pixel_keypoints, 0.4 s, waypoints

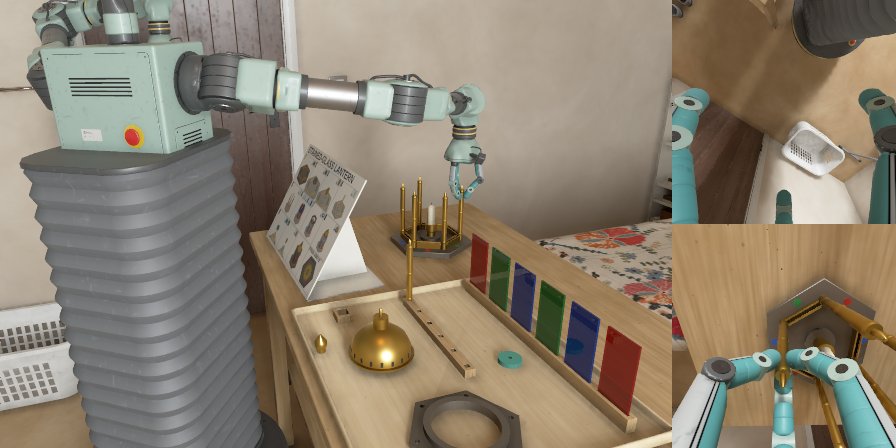R 332 -81 1423, 4 93 36, -97 -6 26, 6, tips 0 -12 146, 9 5 146, -10 5 146. L -485 -390 1552, 4 93 35, -11 35 -93, 142, tips 0 82 147, 71 -41 147, -71 -41 147. Base. Camera 1371, -4 -93 -35

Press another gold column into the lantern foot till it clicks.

R625386500626452500619452499t500511494i488493492m512491492 L326233500 B500500500
